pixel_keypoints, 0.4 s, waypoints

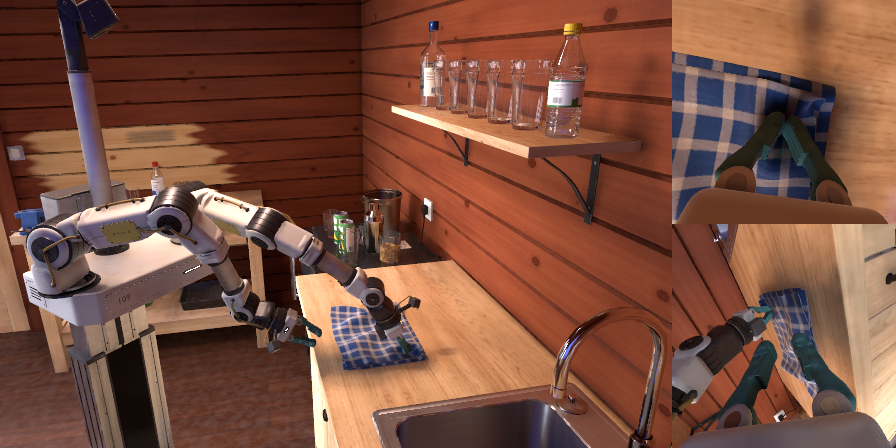R -57 291 1269, 88 43 18, -47 84 26, 16. L 189 334 1338, 49 81 31, 7 32 -94, 0. Camera 1678, -3 -95 -32

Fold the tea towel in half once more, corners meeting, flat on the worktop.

R435639500480658500474675500 L550622496
